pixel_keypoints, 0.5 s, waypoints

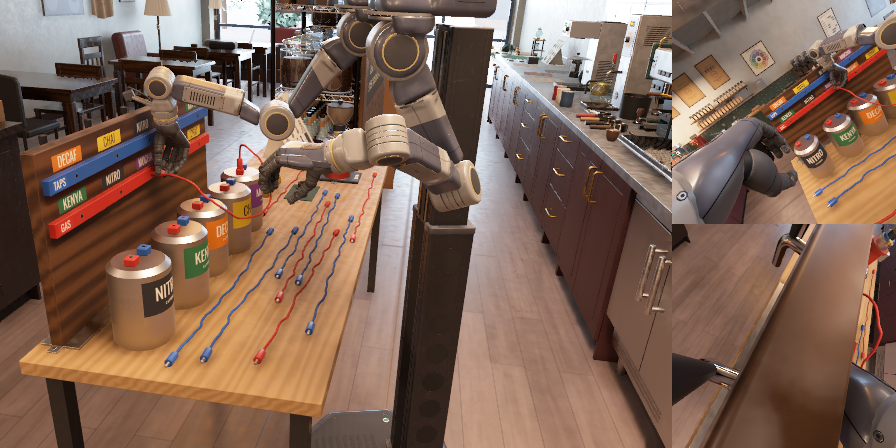R -466 -142 1520, -22 98 -1, 24 7 97, 11, tips 12 31 125, 22 56 127, 10 58 127, -13 53 123, -28 49 109. L -96 -61 1045, -45 70 56, 80 59 -9, 26, tips 15 -26 125, 21 -67 125, 4 -68 125, -12 -68 121, -28 -70 109. Base. Camera 734, 4 -93 -37

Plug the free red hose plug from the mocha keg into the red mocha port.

R336355500321418494330421506t504493499i500514498m493512499r500516498l500520500 L474373500458462499436437500t500501500i500500500m500500499r500500500l500499500
